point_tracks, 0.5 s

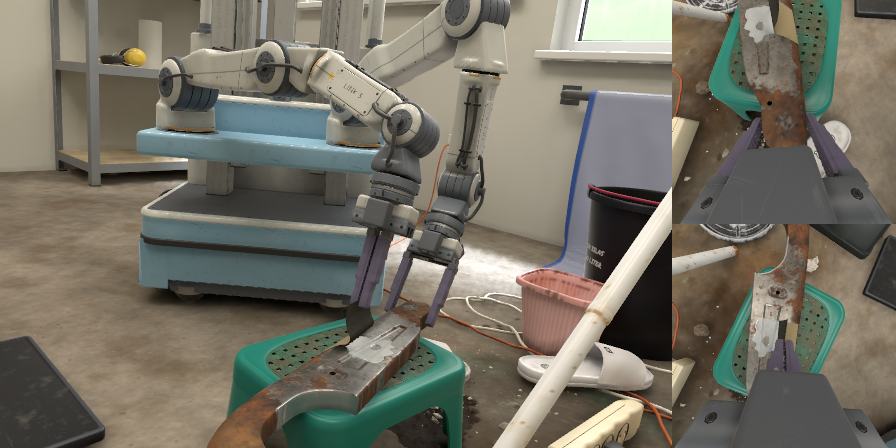R 35 102 758, -29 96 -5, -87 -24 43, 2. L 124 147 912, -40 88 -27, -83 -21 52, 64. Camera 512, 9 -97 -24
0: (384.9, 213.9, 0.764)
1: (367.5, 299.3, 0.753)
2: (353.6, 294.7, 0.763)
10: (434.5, 247.1, 0.945)
11: (387.4, 304.0, 0.934)
12: (432.8, 318.9, 0.891)

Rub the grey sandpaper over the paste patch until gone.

0: (391.3, 224.6, 0.764)
1: (378.8, 311.2, 0.750)
2: (363.2, 306.8, 0.761)
10: (434.4, 247.4, 0.945)
11: (388.5, 304.8, 0.933)
12: (431.9, 318.8, 0.891)
